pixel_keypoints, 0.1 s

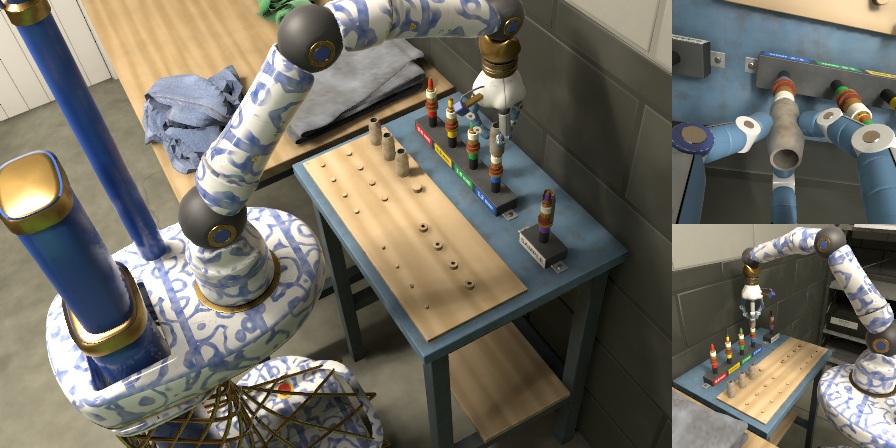R 299 -166 1352, 14 66 74, -11 -73 67, 20, tips 0 -18 146, 16 10 146, -16 9 146. Base. Camera 1101, -14 -66 -74

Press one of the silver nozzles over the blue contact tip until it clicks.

R661289501661373505658360497t500521488i472483480m526486482 B500500500
